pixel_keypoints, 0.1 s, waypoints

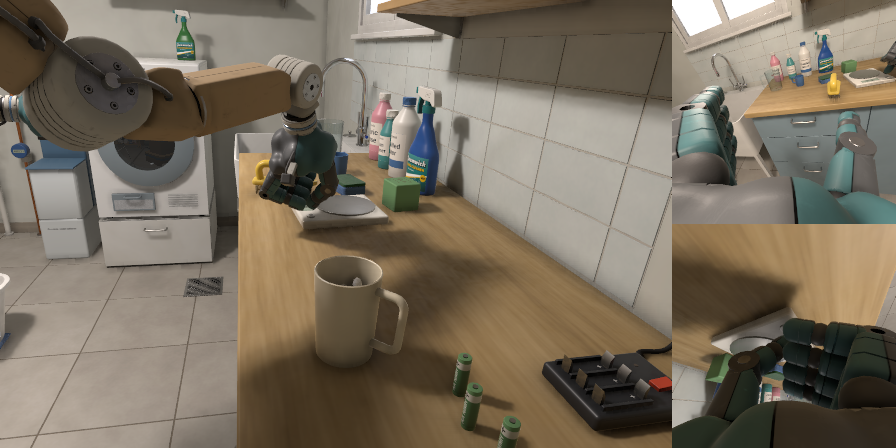R -50 -52 915, 7 67 74, -98 -11 19, 0, tips 0 0 180, 43 9 145, 14 9 145, -14 9 145, -43 9 145. L -575 -275 1116, 91 -4 41, 36 56 -75, 156, tips 0 97 180, 43 -93 183, 14 -93 183, -14 -93 183, -43 -93 183. Camera 1247, 4 -93 -36

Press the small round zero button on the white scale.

R468398506480466505470465505t500501500i500500500m500500500r500500500l500499500 L215330499270356499272316499
